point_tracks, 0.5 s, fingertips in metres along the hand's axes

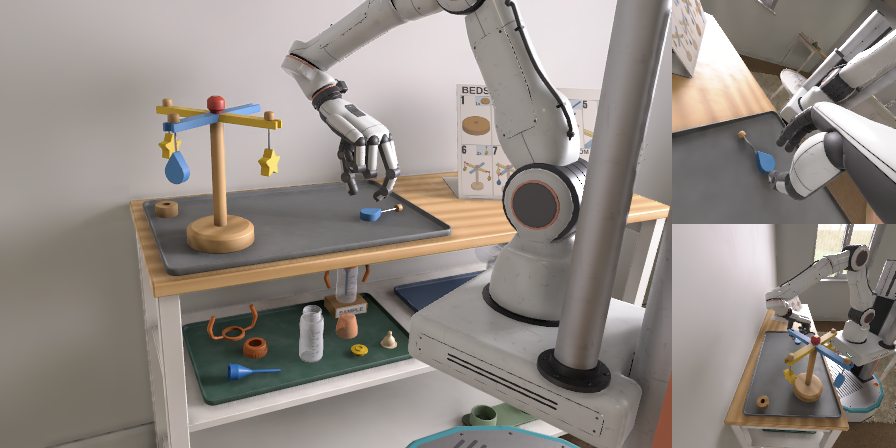R 66 -75 1179, 3 95 30, 83 15 -55, 47, tips 21 32 176, 34 101 178, 9 101 178, -14 57 93, -31 55 85. Camera 431, 4 -93 -36
0: (365.2, 131.1, 1.142)
1: (352.6, 185.9, 1.197)
2: (379.6, 189.5, 1.160)
3 thumb: (0.021, 0.032, 0.176)
4 index: (0.034, 0.101, 0.178)
5 middle: (0.009, 0.101, 0.178)
6 ring: (-0.014, 0.057, 0.093)
7 little: (-0.031, 0.055, 0.085)

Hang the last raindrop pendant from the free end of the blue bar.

0: (372.4, 140.9, 1.146)
1: (358.8, 192.1, 1.212)
2: (380.1, 200.1, 1.164)
3 thumb: (0.022, 0.032, 0.176)
6 ring: (-0.014, 0.057, 0.094)
7 little: (-0.030, 0.056, 0.085)
